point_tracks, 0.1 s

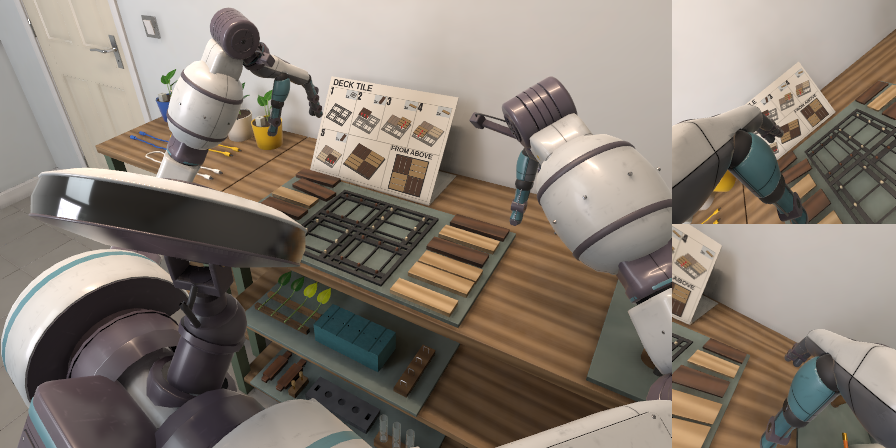R 383 -46 929, 6 82 57, 70 -45 56, 119, tips 21 -14 152, 30 130 154, 6 130 155. L -99 -254 1167, 6 82 57, -70 45 -56, 119, tips 21 13 152, 30 -130 154, 6 -130 154. Base. Camera 753, -6 -82 -57
0: (545.4, 142.6, 0.860)
1: (516.0, 215.0, 0.890)
2: (549.5, 184.8, 0.968)
3: (0.021, -0.014, 0.152)
4: (0.030, 0.130, 0.154)
5: (0.006, 0.130, 0.155)
10: (288.6, 68.9, 1.098)
11: (272.2, 128.0, 1.128)
12: (314.9, 109.4, 1.206)
13: (0.021, 0.013, 0.152)
14: (0.030, -0.130, 0.154)
15: (0.006, -0.130, 0.154)
base: (0.000, 0.000, 0.000)

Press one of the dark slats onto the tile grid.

hold
